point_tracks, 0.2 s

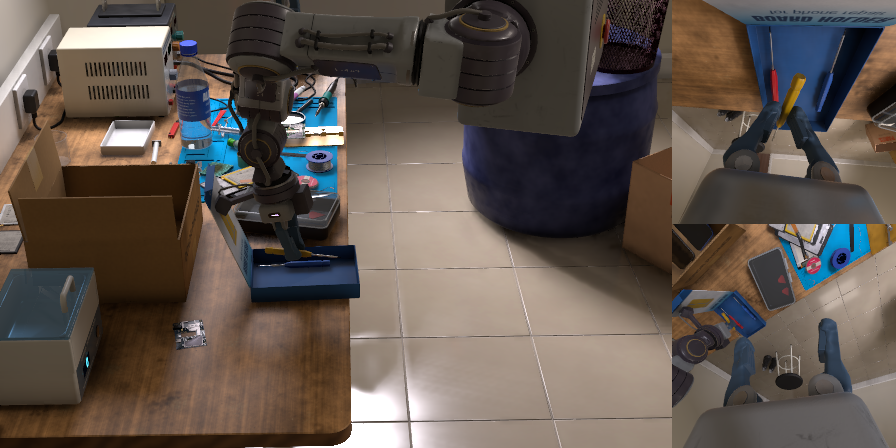R -76 -305 1764, 2 87 50, 30 -48 83, 72. L -64 36 1686, 24 87 44, 21 -49 85, 8. Base. Camera 1689, -2 -87 -50
0: (283.5, -44.7, 1.704)
1: (276.6, 40.2, 1.726)
2: (296.2, 20.7, 1.802)
10: (272.1, 176.5, 1.633)
11: (295.0, 242.0, 1.698)
12: (290.6, 251.4, 1.674)
base: (0.000, 0.000, 0.000)

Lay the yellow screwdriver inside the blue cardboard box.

10: (270.6, 175.7, 1.646)
11: (292.1, 240.2, 1.712)
12: (291.4, 247.1, 1.695)
